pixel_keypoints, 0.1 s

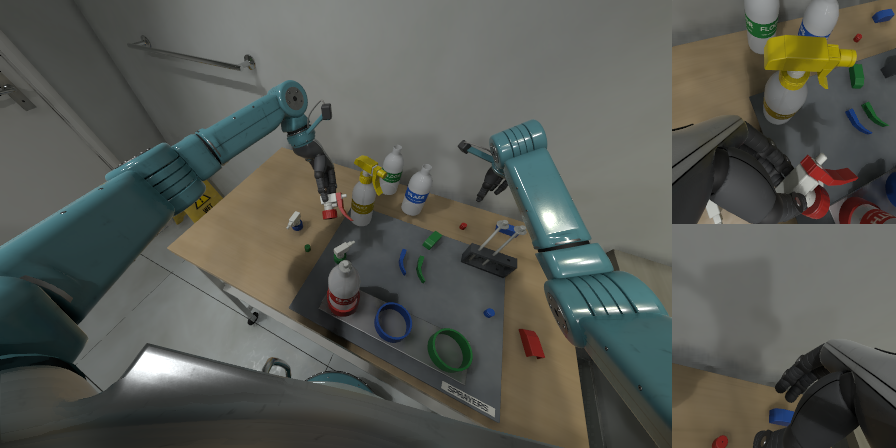R 409 -84 602, 2 59 81, 84 -45 31, 44, tips 16 17 124, 21 77 125, 4 77 125. L -21 -66 549, 15 99 -4, -36 2 -93, 13, tips 15 -31 124, 20 -60 125, 4 -59 125. Base. Camera 1397, 0 -62 -78

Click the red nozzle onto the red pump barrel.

R665423581633477571647467563t500499500i500500500m500500500 L483388500489458512492460489t500488497i500506498m500506498
